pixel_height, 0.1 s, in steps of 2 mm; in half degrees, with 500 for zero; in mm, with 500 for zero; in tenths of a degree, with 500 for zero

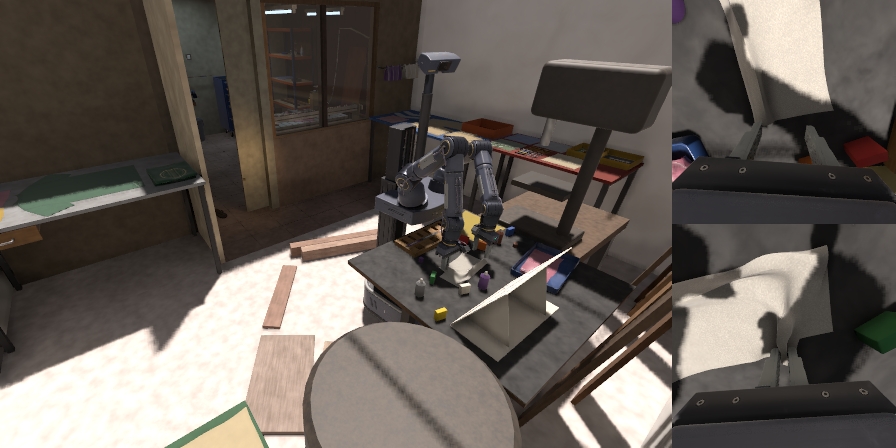R 493 943 1219, 1 100 0, -82 0 -57, 11. L 675 913 1291, 0 100 0, -45 0 89, 59. Base. Camera 1759, 0 51 86, 100 0 0

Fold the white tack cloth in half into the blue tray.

R444266407500500501494 L480250423500500500500 B500500500
